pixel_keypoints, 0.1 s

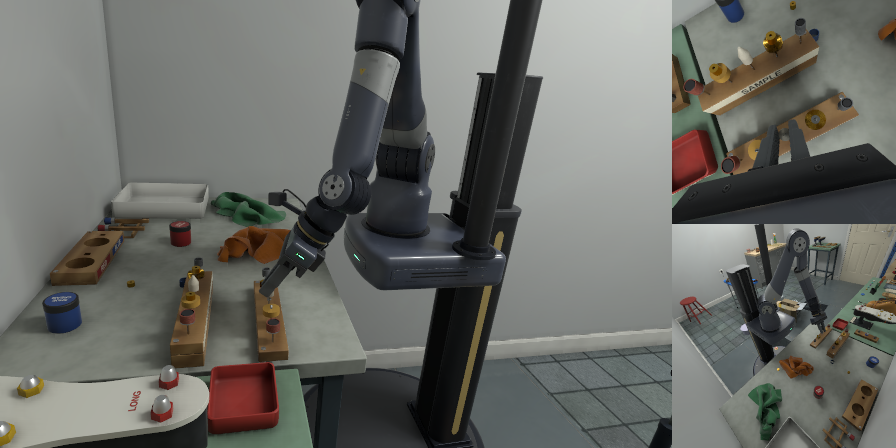R -122 111 743, -61 74 28, 0 -35 94, 16. Base. Camera 1242, 8 -94 -35

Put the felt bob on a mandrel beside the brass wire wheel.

R471519501430597505433585497 B500500500
